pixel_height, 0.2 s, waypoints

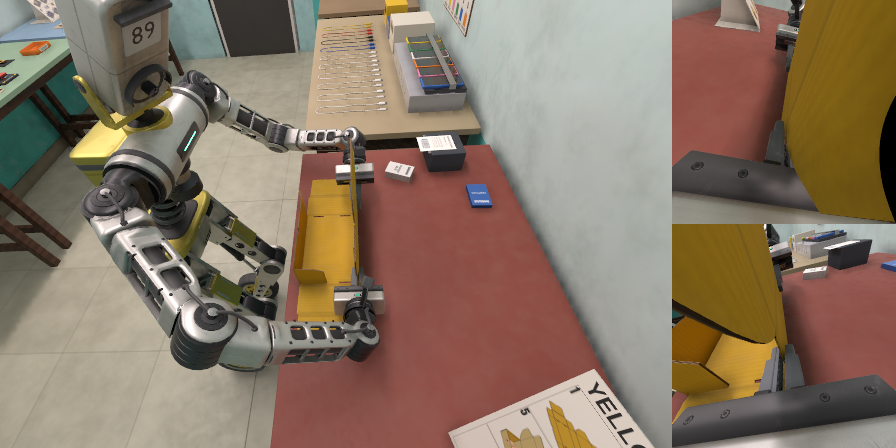R 9 696 417, 1 34 94, 100 -1 -1, 5. L 14 675 627, 0 47 -88, -100 4 3, 3. Base. Camera 731, -5 77 64, 100 7 0

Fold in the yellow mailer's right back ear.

R355273036500501501540 L357205055500500510497
